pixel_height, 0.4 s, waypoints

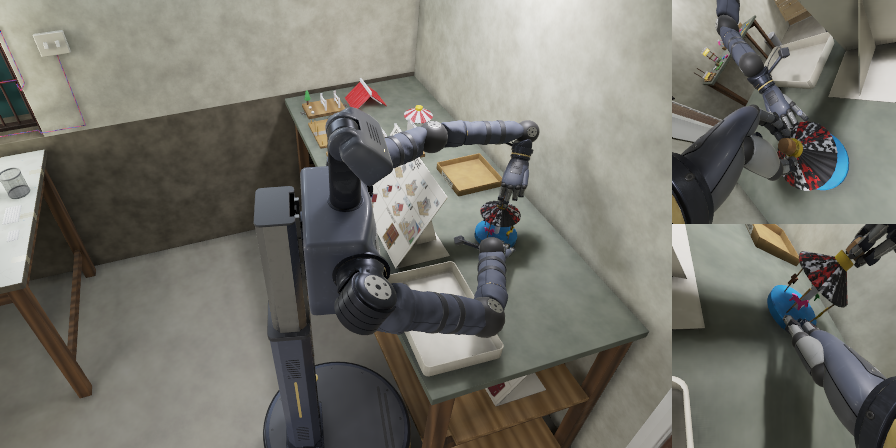R 456 1269 1161, 3 100 4, 49 -5 87, 29, tips 56 104 74, 26 143 97, 4 153 102, -18 145 98, -40 123 85. L 513 1107 1307, 0 100 -1, 39 0 92, 33, tips 15 -23 124, 23 -71 125, 7 -71 125, -10 -40 66, -21 -39 59. Base. Camera 1273, -2 68 74, 100 3 0

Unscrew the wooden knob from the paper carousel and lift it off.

R487269000495501503485t500500500i500500500m500485514r500500500l500499501 L504198167501539501501t499500500m500500500r500500500l500500500 B500500500
